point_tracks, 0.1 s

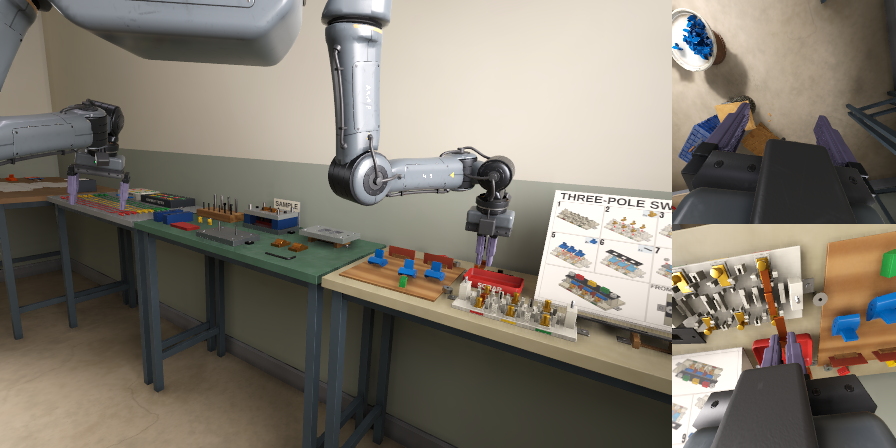R 357 84 837, 3 94 35, -85 -16 49, 11. L -599 -57 879, -26 92 29, 89 11 44, 94. Base. Camera 334, 5 -98 -21
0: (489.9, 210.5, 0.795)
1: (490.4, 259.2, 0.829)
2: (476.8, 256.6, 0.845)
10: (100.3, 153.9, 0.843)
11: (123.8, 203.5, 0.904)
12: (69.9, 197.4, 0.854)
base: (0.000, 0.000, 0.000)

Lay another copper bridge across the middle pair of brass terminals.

0: (508.8, 218.9, 0.752)
1: (506.4, 269.1, 0.790)
2: (496.9, 267.2, 0.801)
10: (100.5, 153.9, 0.844)
11: (123.9, 203.5, 0.904)
12: (70.0, 197.3, 0.854)
